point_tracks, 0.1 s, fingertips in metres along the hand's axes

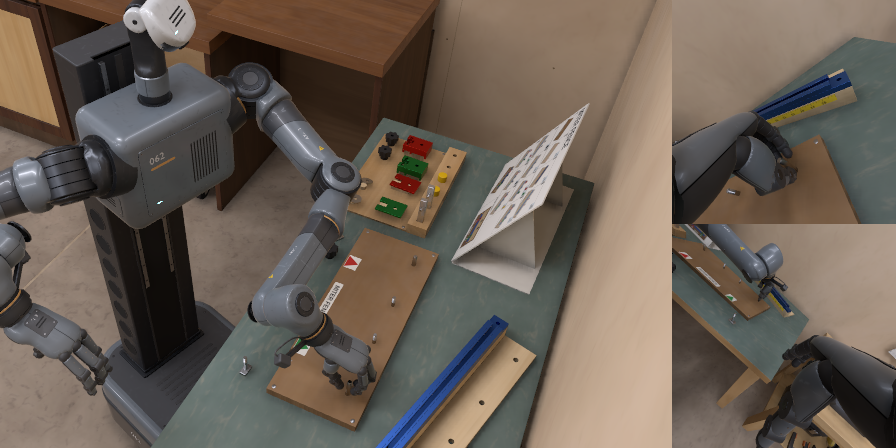R -442 230 1153, -6 71 70, 95 25 -17, 96, tips 17 -13 122, 29 106 123, 6 107 125, -18 107 121. L 23 308 1323, 1 71 70, -98 -14 16, 14, tips 17 -31 123, 25 -61 124, 6 -63 124, -13 -42 58. Camera 1179, 6 -71 -70
0: (53.7, 316.6, 1.069)
1: (39.1, 351.2, 1.162)
2: (100.8, 371.1, 1.143)
3 thumb: (0.017, -0.013, 0.122)
4 index: (0.029, 0.106, 0.123)
5 middle: (0.006, 0.107, 0.125)
6 ring: (-0.018, 0.107, 0.121)
10: (346.9, 347.2, 1.238)
11: (338.1, 382.3, 1.326)
12: (355.7, 385.5, 1.320)
13 thumb: (0.017, -0.031, 0.123)
14 index: (0.025, -0.061, 0.124)
15 middle: (0.006, -0.063, 0.124)
16 ring: (-0.013, -0.042, 0.058)

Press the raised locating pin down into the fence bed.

0: (53.7, 316.7, 1.069)
1: (39.1, 351.3, 1.162)
2: (100.8, 371.1, 1.143)
4 index: (0.029, 0.106, 0.124)
10: (346.9, 347.1, 1.238)
11: (335.4, 381.7, 1.326)
12: (358.3, 385.9, 1.319)
13 thumb: (0.017, -0.026, 0.123)
14 index: (0.025, -0.066, 0.124)
15 middle: (0.006, -0.068, 0.124)
16 ring: (-0.013, -0.040, 0.065)
